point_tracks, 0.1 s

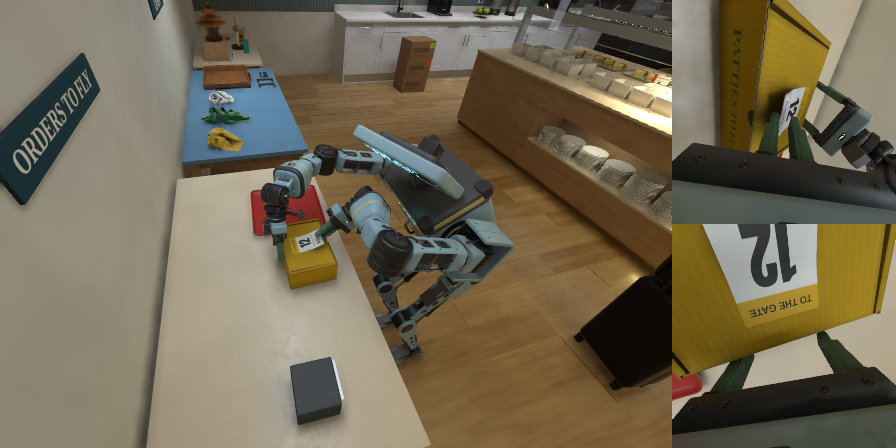R -204 89 1095, -4 88 47, 33 46 -82, 88. L -55 39 1103, -78 59 22, -55 -47 -69, 14. Base. Camera 893, 5 -73 -68
0: (275.5, 218.1, 1.038)
1: (274.6, 240.6, 1.139)
2: (280.1, 256.6, 1.050)
10: (346.1, 213.7, 1.077)
11: (316.9, 231.7, 1.091)
12: (322.4, 235.9, 1.115)
base: (0.000, 0.000, 0.000)

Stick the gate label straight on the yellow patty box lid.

0: (275.6, 218.1, 1.038)
1: (274.6, 240.6, 1.139)
2: (280.1, 256.6, 1.050)
10: (349.7, 212.6, 1.078)
11: (321.6, 231.5, 1.097)
12: (324.9, 234.0, 1.111)
